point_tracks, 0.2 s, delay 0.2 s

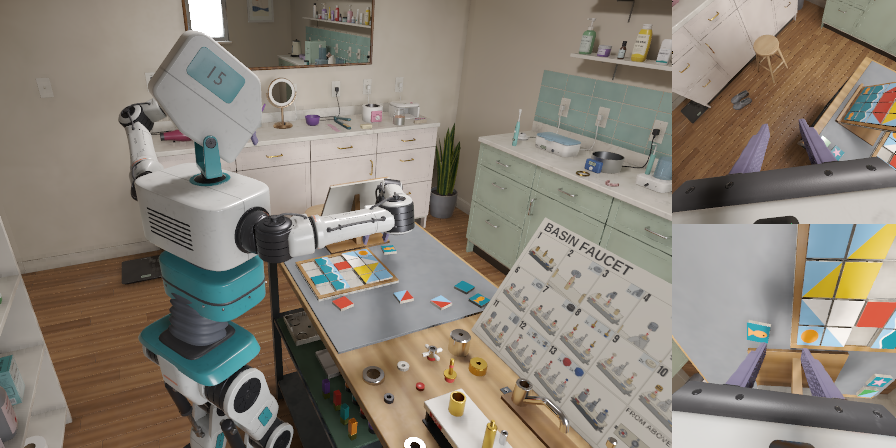R 140 53 1637, -13 63 76, -96 11 -25, 64. L -324 -306 1671, 17 57 81, 93 17 -32, 55. Base. Camera 850, 1 -89 -45
0: (380.9, 216.3, 1.545)
1: (385.1, 236.5, 1.647)
2: (362.9, 239.3, 1.627)
10: (234.7, 114.1, 1.574)
11: (255.2, 140.2, 1.658)
12: (237.3, 137.9, 1.683)
base: (0.000, 0.000, 0.000)

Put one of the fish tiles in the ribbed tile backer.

0: (393.8, 217.6, 1.569)
1: (398.4, 237.4, 1.670)
2: (376.2, 239.5, 1.654)
10: (234.7, 114.6, 1.575)
11: (255.2, 140.7, 1.659)
12: (237.3, 138.4, 1.683)
